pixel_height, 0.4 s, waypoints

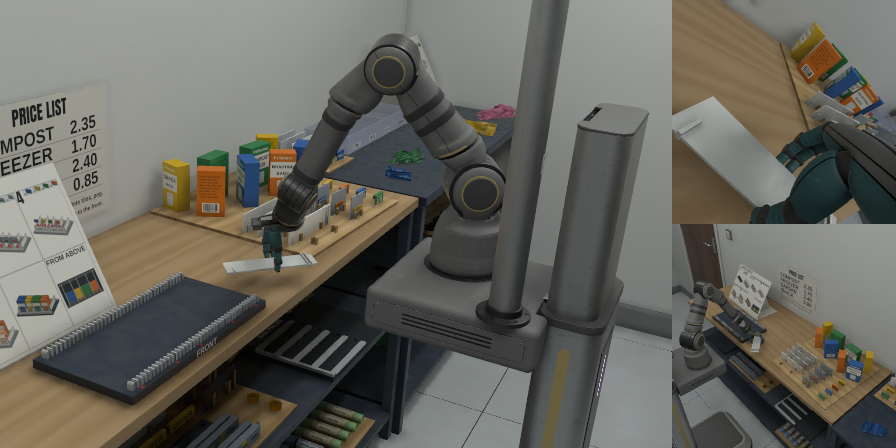R -88 703 1573, 0 100 1, -33 -1 95, 45, tips 12 8 105, 18 66 105, 3 67 105. Base. Camera 757, 2 36 93, 100 -6 0

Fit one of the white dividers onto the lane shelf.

R251253074500555501486t501513499i500492499m500496499 B500500500
